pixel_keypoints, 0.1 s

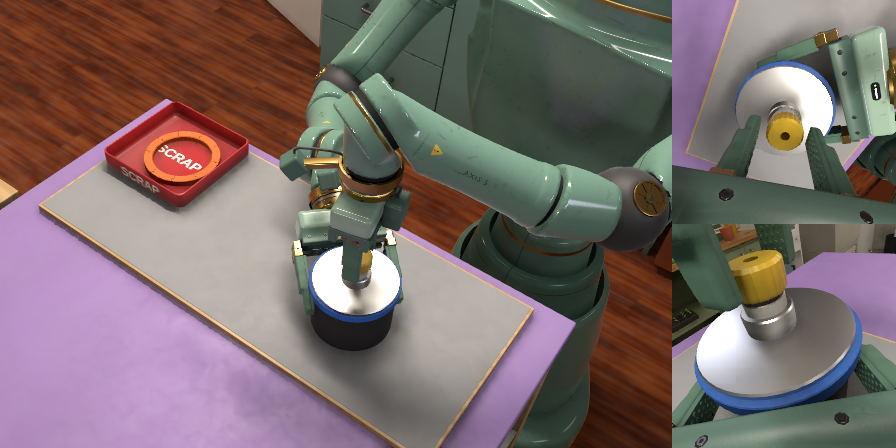R 22 95 1003, 17 90 -40, -98 10 -19, 104. L 28 38 939, -6 68 73, 37 -66 65, 45. Base. Camera 847, 6 -68 -73

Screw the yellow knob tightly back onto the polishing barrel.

R500483500559602500472617502 L533442501530518503516581499 B500500500
